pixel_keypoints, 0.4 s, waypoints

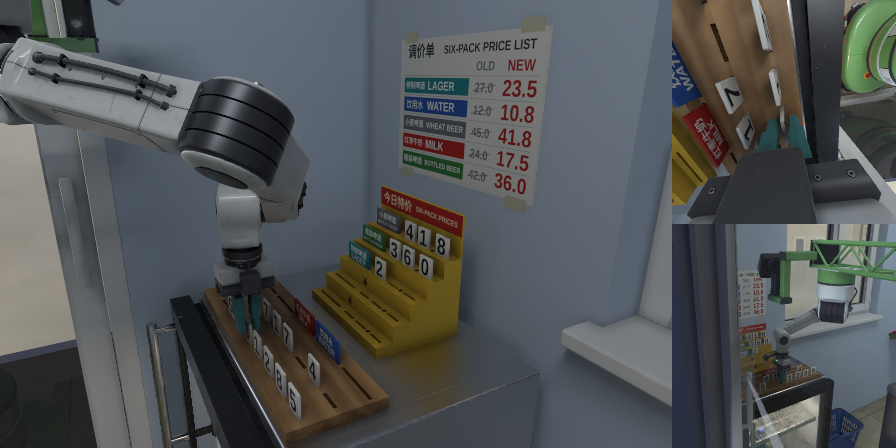R -161 182 881, 1 95 30, -89 15 -43, 17. Base. Camera 492, -1 -95 -30

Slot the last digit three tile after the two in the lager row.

R406557501416646497406650505 B500500500
